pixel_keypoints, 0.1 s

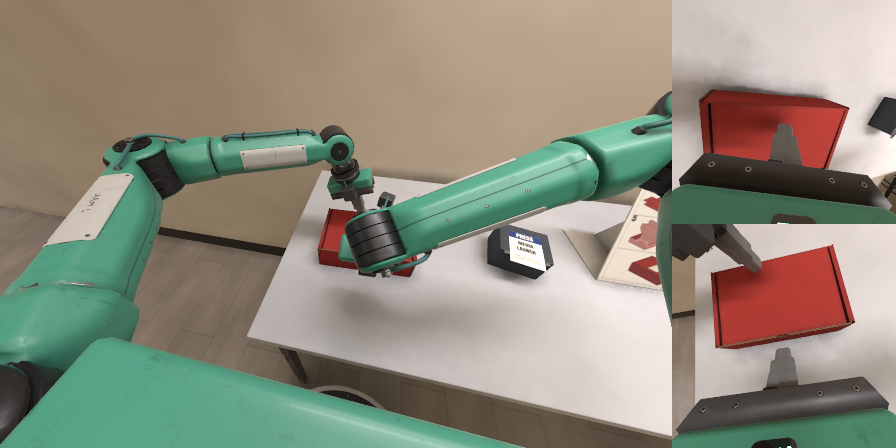R 71 77 515, 8 25 96, 98 13 -12, 0. L 73 -38 639, 36 67 65, 92 -12 -38, 0. Base. Camera 542, 0 -70 -72

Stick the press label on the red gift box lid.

R533537497 L511408439526466446515468449 B500500500
